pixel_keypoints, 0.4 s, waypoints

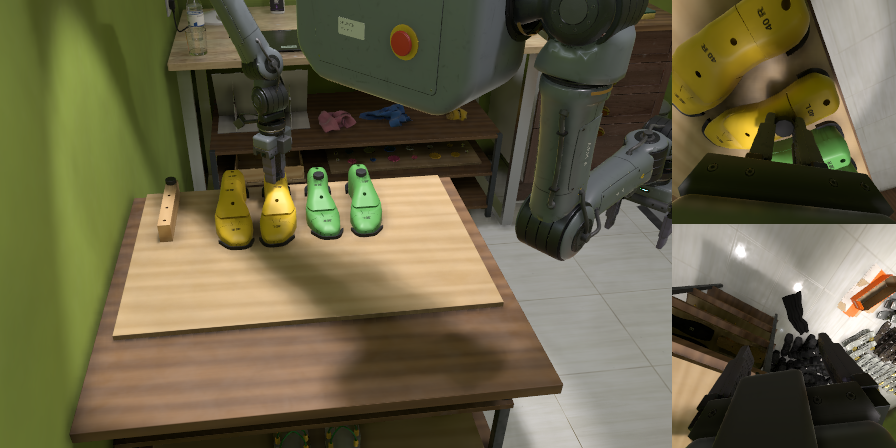R 607 14 1293, 1 83 55, 73 37 -57, 94. L -154 -123 1612, 1 83 55, 54 -47 70, 26. Base. Camera 892, -1 -83 -55

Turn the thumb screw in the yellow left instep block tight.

L436362500443426491435427510 B500500500
